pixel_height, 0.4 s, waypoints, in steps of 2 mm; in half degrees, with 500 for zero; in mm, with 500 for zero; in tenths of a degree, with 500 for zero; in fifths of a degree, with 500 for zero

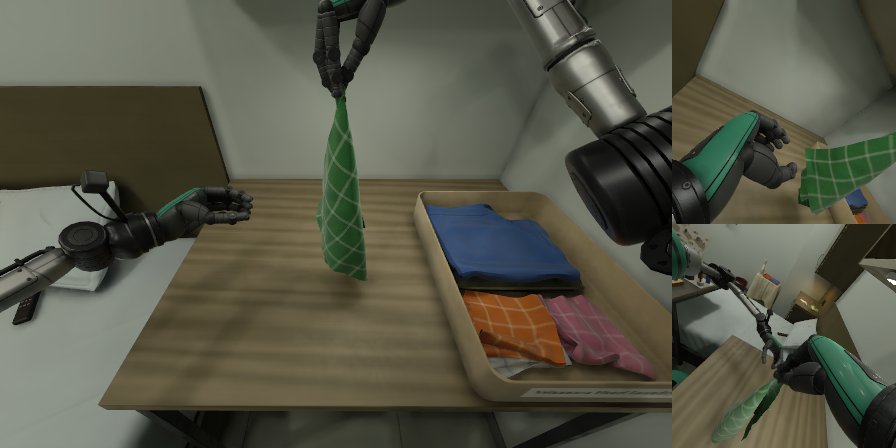R 5 87 383, -18 97 -16, -98 -18 0, 0, tips 12 47 124, 22 49 125, 2 50 127, -12 47 122, -27 49 109. L -173 296 391, 97 22 13, 13 0 -99, 31, tips 15 -24 124, 21 -70 125, 4 -70 125, -13 -70 122, -27 -72 109. Base. Head 0 32. Camera 1283, 0 65 76, 100 0 0

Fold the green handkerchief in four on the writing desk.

R332087598506484501500t508538479i497478489m504486492r500500500l500500500 L242205493501512501499t500500500i500500500m500500500r500500500l500500500 B500500500
